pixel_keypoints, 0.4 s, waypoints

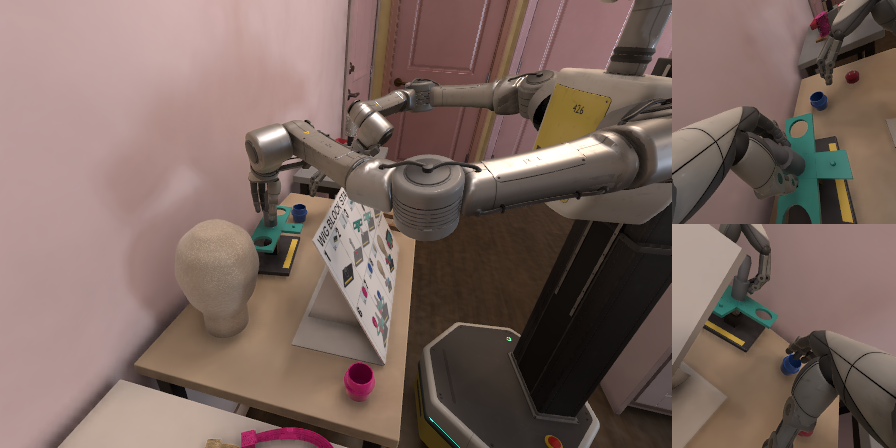R -1 -89 1028, -6 91 42, -99 -9 5, 104, tips 8 -19 128, 25 122 129, 6 122 130, -11 123 126. L -172 -33 860, -4 87 49, 37 47 -80, 40, tips 14 -23 134, 25 -79 136, 7 -79 135, -11 -76 131. Base. Camera 558, 5 -86 -50

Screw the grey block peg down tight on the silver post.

R501400499518459499479454499t500500500r500499501 L432415499443483520426477482t500501500i500500500m500500500r500497500 B500500500
